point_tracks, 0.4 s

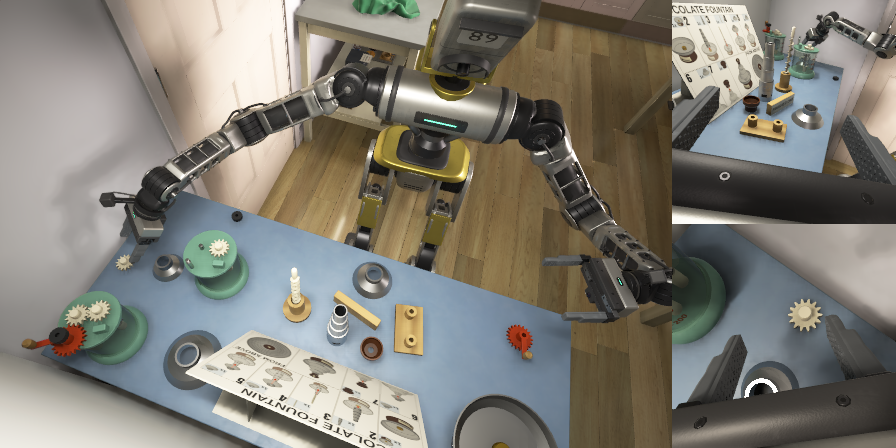R -507 52 913, -58 67 46, -51 -74 43, 72. L 452 129 750, -100 2 3, 0 -81 59, 110. Base. Camera 926, 4 -52 -85
0: (146.2, 210.5, 0.858)
1: (134.4, 258.5, 0.893)
2: (124.2, 229.9, 0.933)
10: (618.8, 286.1, 0.747)
11: (547.6, 258.9, 0.789)
12: (570.0, 317.6, 0.712)
base: (0.000, 0.000, 0.000)

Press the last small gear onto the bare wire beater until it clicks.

0: (131.5, 221.3, 0.876)
1: (117.0, 265.9, 0.913)
2: (112.0, 235.9, 0.956)
10: (618.7, 286.1, 0.747)
11: (547.5, 258.9, 0.789)
12: (570.0, 317.6, 0.713)
